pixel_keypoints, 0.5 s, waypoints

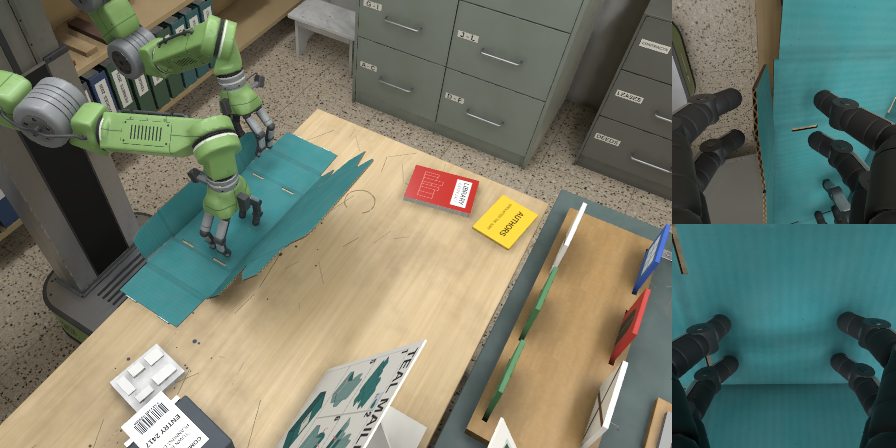R -210 16 1170, 0 64 77, 53 -65 54, 79, tips 19 -47 147, 18 48 147, -18 47 147, -18 -47 147. L -190 -180 1298, 20 79 58, 82 20 -54, 53, tips 19 30 147, 18 -40 147, -18 -41 147, -18 29 146. Base. Camera 934, 1 -64 -77

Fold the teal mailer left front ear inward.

R390458509385536512410496505t500500500i500495501m500501500r500503501 L413301525436376525415370520t500501500i500509500m500509500r500502500 B500500500
